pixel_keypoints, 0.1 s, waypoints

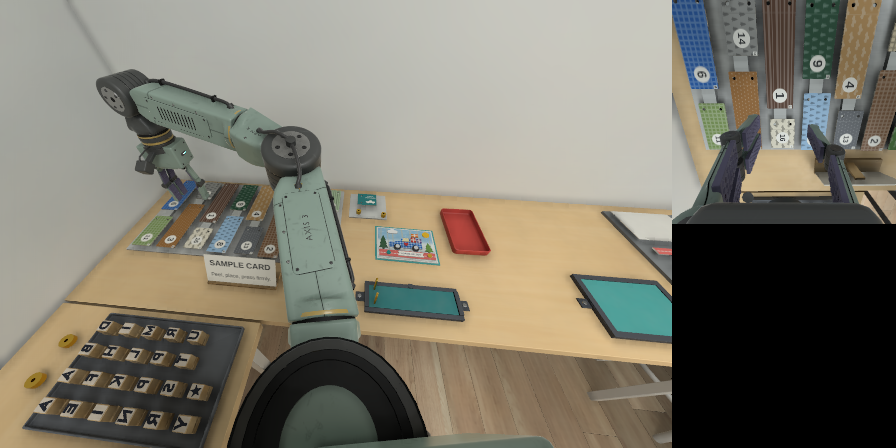R -397 -87 614, 0 68 74, 99 7 -7, 60. Base. Head -4 48. Camera 1334, 0 -67 -74

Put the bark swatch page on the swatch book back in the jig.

R328394502339451502366454502 B500500500
